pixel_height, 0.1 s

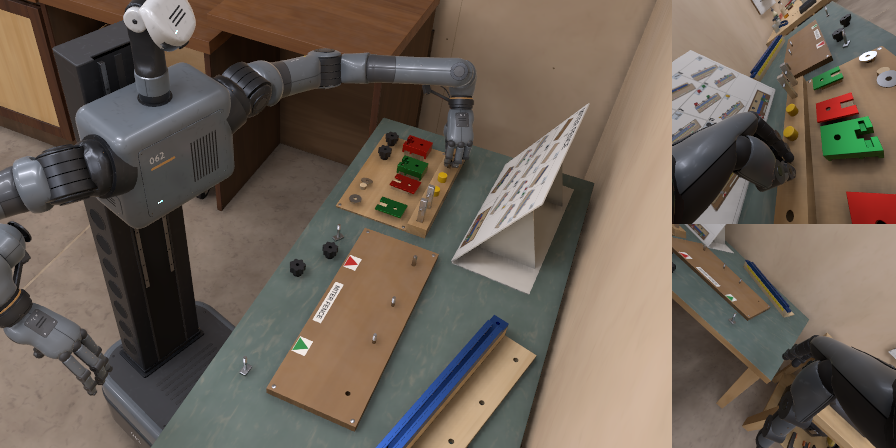R -386 997 660, 0 100 0, 95 0 -30, 96, tips 17 -13 122, 29 106 123, 6 107 125, -18 107 121. L 366 1142 1420, 0 100 0, -4 0 100, 4, tips 17 -35 124, 24 -54 125, 6 -56 125, -13 -40 67. Camera 1179, 4 70 71, 100 -6 0

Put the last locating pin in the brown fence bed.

R070361183t500500500i500500500m500500500r500500500 L448159038500500500497t501492498i500501499m500504499r500500499
